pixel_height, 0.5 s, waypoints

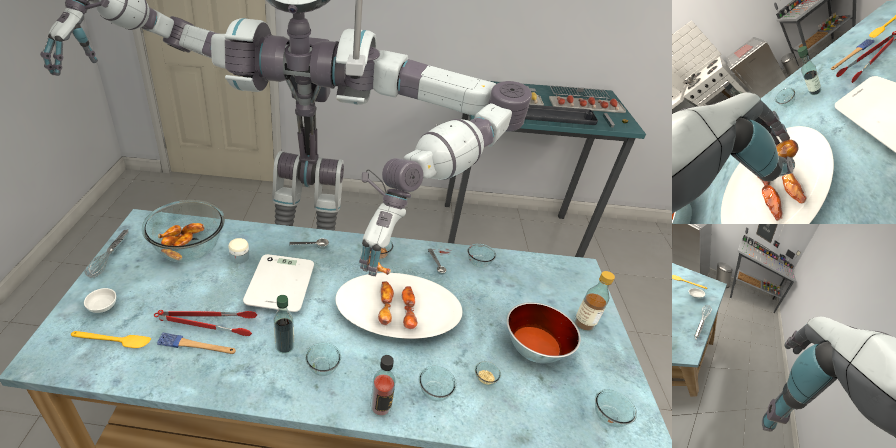R -861 611 1648, 0 100 -1, -54 -1 -84, 119, tips 21 -14 152, 30 130 154, 6 130 155. L 123 906 1019, -5 100 7, 33 -4 94, 29, tips 21 -33 153, 30 -82 154, 5 -83 155. Base. Camera 1060, 2 61 79, 100 -3 0

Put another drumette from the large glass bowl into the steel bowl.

R074063449500500500500t500500500i500500500m500500500 L444281149500488503485t500492498i500505499m500504499 B500500500
